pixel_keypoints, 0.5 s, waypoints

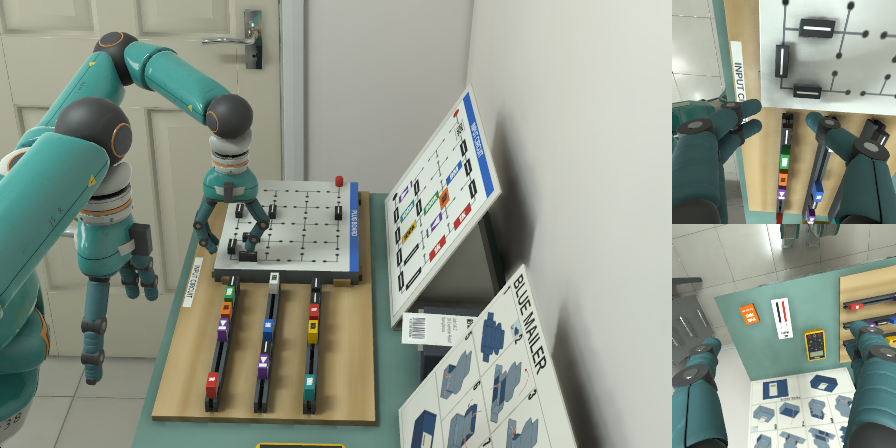R -239 113 1014, -2 85 52, 16 -51 84, 126, tips 0 -75 146, 12 74 147, -12 74 147. L -177 32 1563, -5 85 52, 100 4 2, 45, tips 0 31 145, 12 -30 146, -12 -31 146. Base. Camera 931, 2 -85 -52

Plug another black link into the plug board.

R272513500 L392469476416563476375562477t500500500i500500500m500500500 B500500500
